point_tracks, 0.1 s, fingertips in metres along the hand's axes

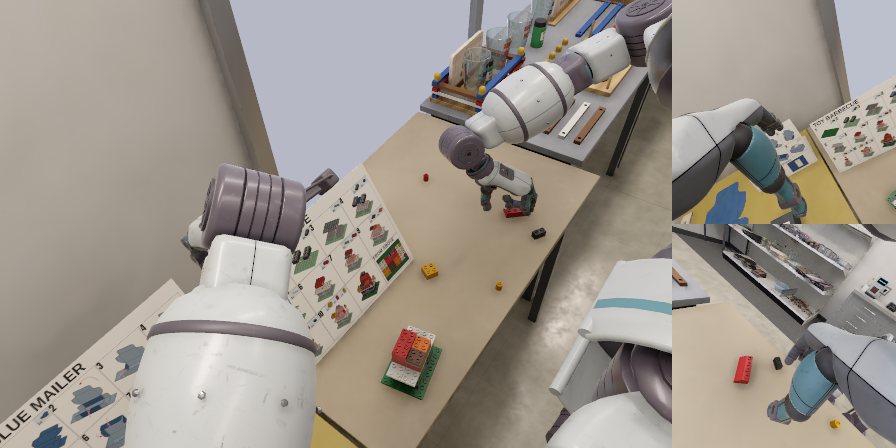R 434 -41 1259, 18 60 78, 94 13 -31, 50, tips 22 10 153, 22 106 155, 8 54 93. L -125 76 695, 12 66 74, 76 42 -50, 119, tips 22 14 152, 30 -130 154, 6 -130 154. Base. Camera 1052, -12 -66 -74
0: (511.1, 174.8, 1.165)
1: (492.0, 205.1, 1.270)
2: (521.0, 208.3, 1.248)
3 thumb: (0.022, 0.010, 0.153)
4 index: (0.022, 0.106, 0.155)
5 middle: (0.008, 0.054, 0.093)
10: (220.3, 220.3, 0.606)
11: (280.5, 302.3, 0.660)
12: (213.4, 255.4, 0.729)
13 thumb: (0.022, 0.014, 0.152)
14 index: (0.030, -0.130, 0.154)
15 middle: (0.006, -0.130, 0.154)
base: (0.000, 0.000, 0.000)

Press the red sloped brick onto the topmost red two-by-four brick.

0: (521.1, 171.0, 1.213)
1: (500.7, 201.5, 1.316)
2: (528.5, 199.9, 1.305)
4 index: (0.022, 0.107, 0.155)
10: (220.3, 219.8, 0.606)
11: (280.4, 302.0, 0.660)
12: (213.3, 255.1, 0.729)
